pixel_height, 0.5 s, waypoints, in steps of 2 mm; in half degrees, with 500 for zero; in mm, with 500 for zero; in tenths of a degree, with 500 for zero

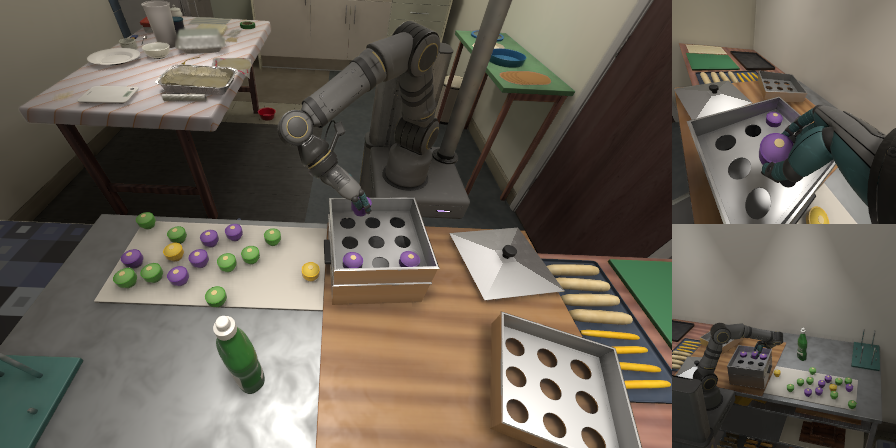R 76 470 508, 42 87 25, 51 0 -86, 27, tips 13 11 104, 12 65 105, 5 37 55. Base. Camera 1554, 3 73 68, 100 -4 0

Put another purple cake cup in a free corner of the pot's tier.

R400206523500470500486t500507499i501493499m500500501 B500500500
